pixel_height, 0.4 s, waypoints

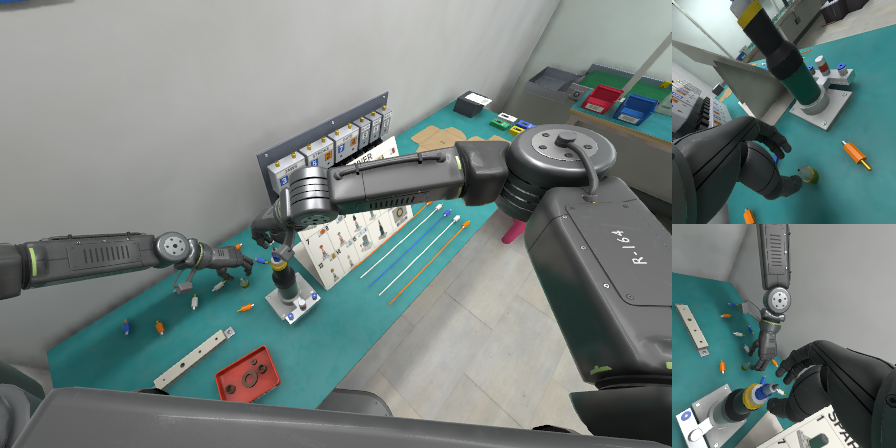R -125 434 280, 0 100 0, -90 0 43, 26, tips 12 20 104, 20 59 105, 5 59 105, -9 35 49, -19 34 46. L -268 631 312, 0 100 0, -90 0 -43, 30, tips 12 -18 104, 20 -61 105, 5 -61 105, -8 -33 56, -18 -33 50. Base. Head 4 52. Camera 701, 0 79 61, 100 0 0

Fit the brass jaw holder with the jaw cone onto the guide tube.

R301213336500544500501t500500500i500500500m501501500r500498506l501500502 L238274068500500500501t500500500i500500500m500500500r500500499l500500500 B500500500
